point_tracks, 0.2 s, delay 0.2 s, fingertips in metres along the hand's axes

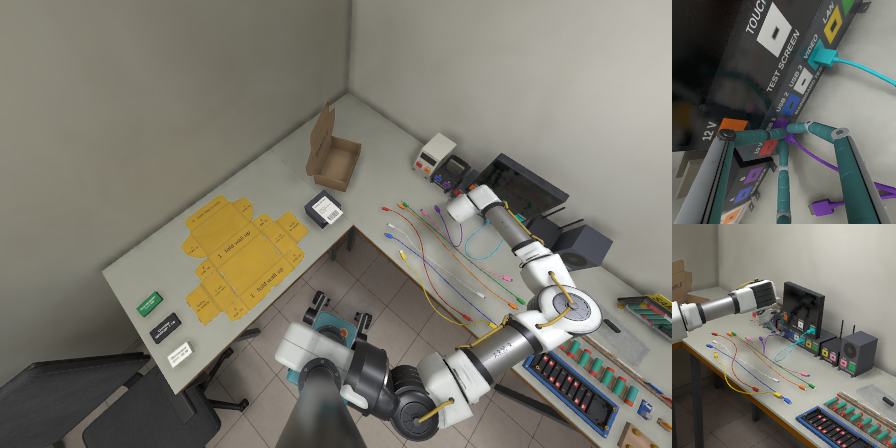R 569 -100 989, 52 -18 84, -53 70 48, 6, tips 0 -3 195, 12 4 198, -11 6 198. Base. Camera 930, 0 -37 -93
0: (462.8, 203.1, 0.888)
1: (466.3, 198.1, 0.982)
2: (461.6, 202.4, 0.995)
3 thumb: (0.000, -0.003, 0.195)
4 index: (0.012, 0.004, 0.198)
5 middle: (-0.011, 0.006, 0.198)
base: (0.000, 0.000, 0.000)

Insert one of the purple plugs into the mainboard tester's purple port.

0: (464.2, 201.3, 0.895)
1: (467.9, 196.5, 0.989)
2: (464.2, 199.9, 0.999)
3 thumb: (0.000, -0.002, 0.195)
4 index: (-0.004, -0.002, 0.193)
5 middle: (0.001, -0.001, 0.193)
